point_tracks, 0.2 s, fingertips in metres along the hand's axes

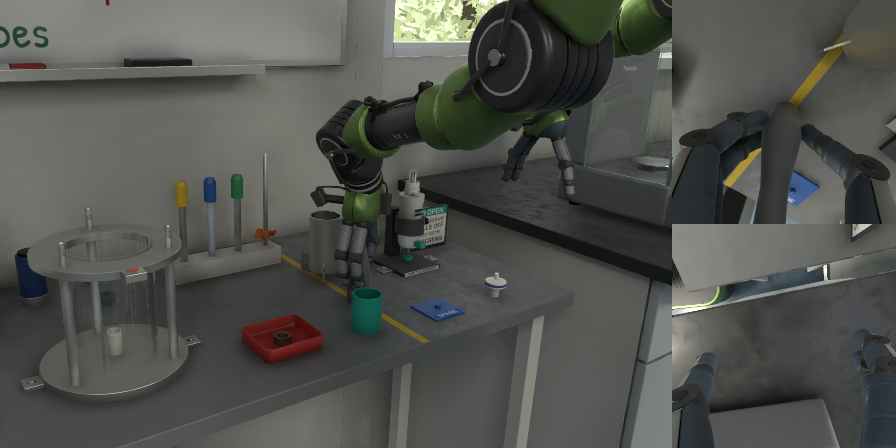R 379 -79 1236, -3 95 30, -49 -28 83, 126, tips 0 -75 146, 12 74 147, -12 74 147. L 37 77 1037, -5 97 25, 41 -21 89, 29, tips 0 23 146, 12 -23 147, -12 -23 147. Base. Camera 436, 3 -95 -31
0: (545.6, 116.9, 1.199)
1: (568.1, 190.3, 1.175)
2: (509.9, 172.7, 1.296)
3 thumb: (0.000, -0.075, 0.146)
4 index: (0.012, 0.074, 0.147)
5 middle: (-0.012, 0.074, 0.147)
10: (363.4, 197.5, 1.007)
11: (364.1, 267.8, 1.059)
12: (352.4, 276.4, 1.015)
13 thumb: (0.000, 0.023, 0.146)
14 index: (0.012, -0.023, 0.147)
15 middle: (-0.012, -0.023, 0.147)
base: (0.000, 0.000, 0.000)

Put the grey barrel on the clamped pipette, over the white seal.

0: (545.6, 116.9, 1.199)
1: (568.2, 190.2, 1.175)
2: (510.0, 172.7, 1.296)
10: (363.4, 197.5, 1.007)
11: (361.9, 269.4, 1.051)
12: (354.7, 274.7, 1.024)
13 thumb: (0.000, -0.002, 0.133)
14 index: (0.012, -0.003, 0.139)
15 middle: (-0.012, -0.003, 0.139)
